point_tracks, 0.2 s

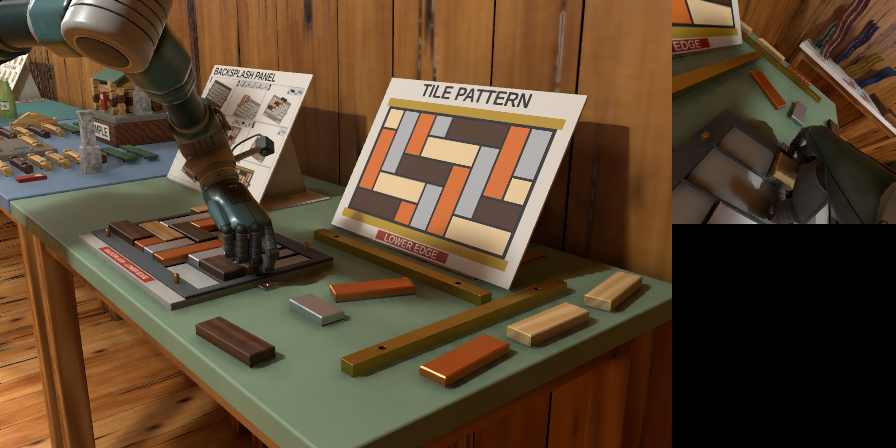R -124 71 1045, 4 96 28, 60 20 -77, 25, tips 16 18 107, 16 75 108, 7 43 72, -10 41 62, -22 40 56. Base. Camera 1232, -2 -96 -29
0: (247.0, 192.5, 1.012)
1: (245.0, 266.5, 1.063)
2: (260.4, 274.1, 1.028)
3: (0.016, 0.018, 0.107)
4: (0.016, 0.075, 0.108)
5: (0.007, 0.043, 0.072)
6: (-0.010, 0.041, 0.062)
7: (-0.022, 0.040, 0.056)
base: (0.000, 0.000, 0.000)

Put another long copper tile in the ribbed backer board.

0: (247.0, 192.0, 1.012)
1: (245.0, 266.0, 1.063)
2: (260.5, 273.6, 1.028)
3: (0.017, 0.018, 0.107)
4: (0.016, 0.075, 0.107)
5: (0.007, 0.043, 0.073)
6: (-0.010, 0.041, 0.064)
7: (-0.022, 0.040, 0.058)
